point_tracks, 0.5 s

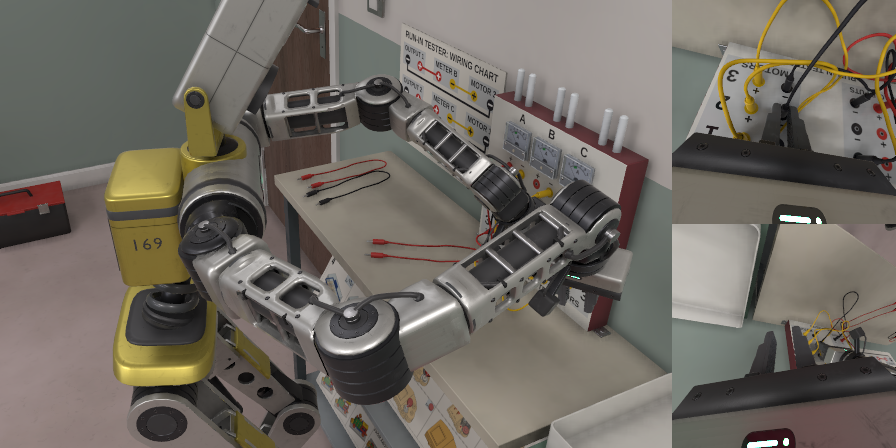R 326 102 905, 25 54 80, -86 -25 44, 23. L 386 47 1216, 60 50 62, -41 -47 78, 10. Base. Camera 798, -1 -85 -52
0: (579.3, 253.6, 0.809)
1: (592.2, 302.8, 0.895)
2: (559.5, 293.2, 0.915)
10: (518.6, 215.2, 1.142)
11: (541.6, 244.6, 1.228)
12: (552.6, 252.9, 1.204)
base: (0.000, 0.000, 0.000)

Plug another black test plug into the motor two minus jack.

0: (580.5, 253.8, 0.809)
1: (593.1, 303.1, 0.896)
2: (560.4, 293.5, 0.915)
10: (520.6, 213.6, 1.145)
11: (542.0, 240.8, 1.236)
12: (557.8, 252.6, 1.202)
